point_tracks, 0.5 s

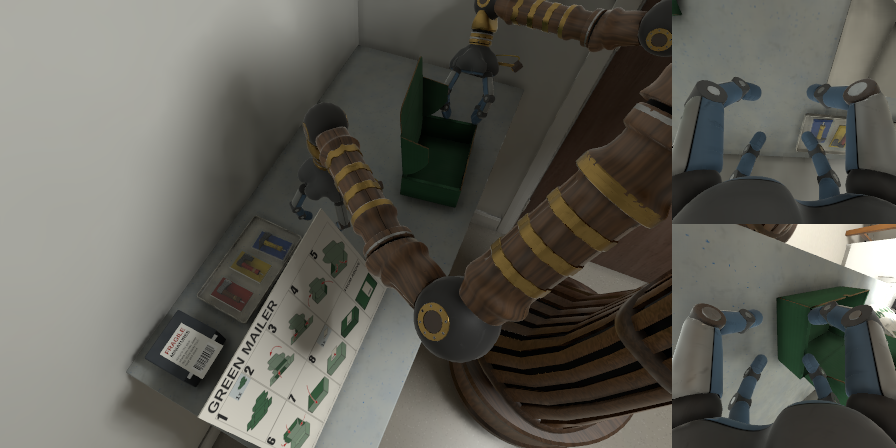R 355 -312 1203, -16 92 37, -87 5 -49, 89, tips 0 -54 179, 57 1 179, 3 55 179, -54 0 179. L -13 -42 1023, 2 49 87, 38 80 -46, 94, tips 0 56 179, 56 0 179, 0 -57 179, -56 0 179. Base. Camera 972, -7 -50 -86
0: (472.2, 67.8, 1.159)
1: (474.1, 113.9, 1.230)
2: (446.2, 110.9, 1.177)
3: (0.000, -0.054, 0.179)
4: (0.057, 0.001, 0.179)
5: (0.003, 0.055, 0.179)
6: (-0.054, 0.000, 0.179)
10: (327.7, 176.3, 0.918)
11: (338.6, 224.4, 0.997)
12: (320.8, 187.3, 1.049)
13: (0.000, 0.056, 0.179)
14: (0.056, 0.000, 0.179)
15: (0.000, -0.057, 0.179)
16: (-0.056, 0.000, 0.179)
base: (0.000, 0.000, 0.000)

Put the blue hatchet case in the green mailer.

0: (471.6, 71.5, 1.162)
1: (473.6, 116.8, 1.235)
2: (446.1, 114.8, 1.184)
4: (0.047, -0.004, 0.178)
5: (-0.007, 0.051, 0.179)
6: (-0.053, 0.000, 0.179)
10: (264.3, 184.8, 0.926)
11: (281.2, 232.6, 1.002)
12: (268.1, 195.6, 1.058)
